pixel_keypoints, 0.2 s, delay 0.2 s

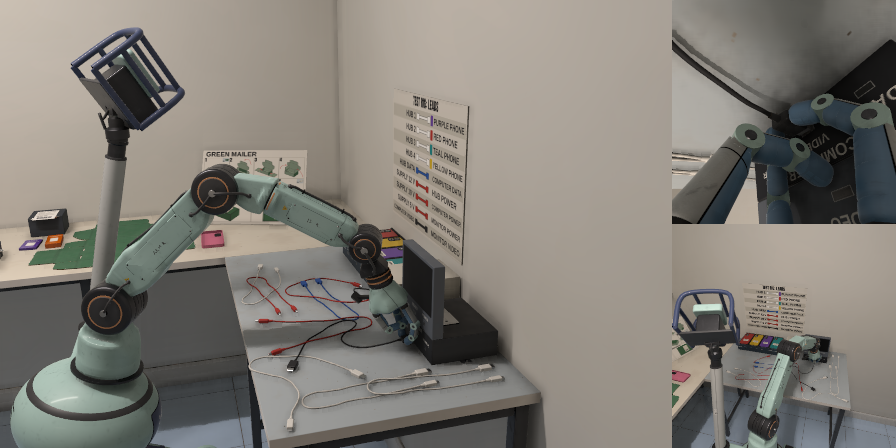R 157 268 1433, 36 89 27, 86 -43 28, 25, tips 0 28 100, 13 6 136, -19 1 140. Base. Camera 710, -2 -95 -30

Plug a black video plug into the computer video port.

R546603500560674500570664499t500500500i494499497m505501498 B500500500
